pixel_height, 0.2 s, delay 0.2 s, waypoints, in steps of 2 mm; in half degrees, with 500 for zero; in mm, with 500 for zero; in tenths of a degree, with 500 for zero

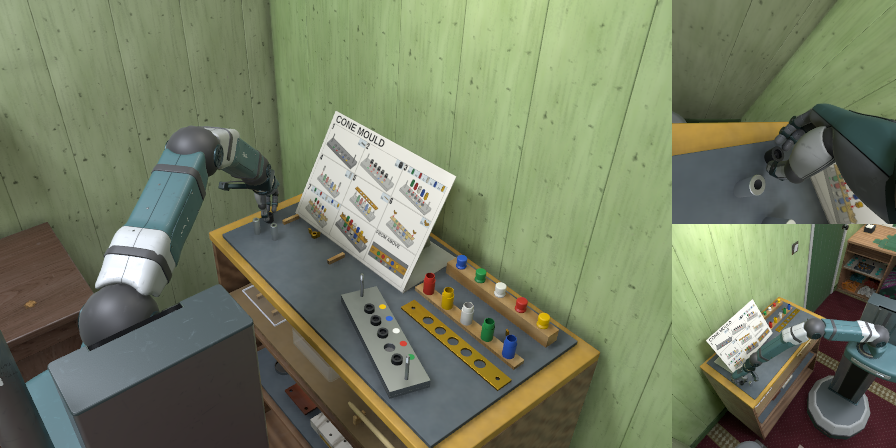R -193 1017 1400, 0 100 0, 20 0 98, 27, tips 15 26 124, 24 68 125, 7 68 125. Base. Camera 1918, -1 60 80, 100 1 0

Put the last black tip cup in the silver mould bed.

R268213449500500500488t500507500i500493500m500493500 B500500500
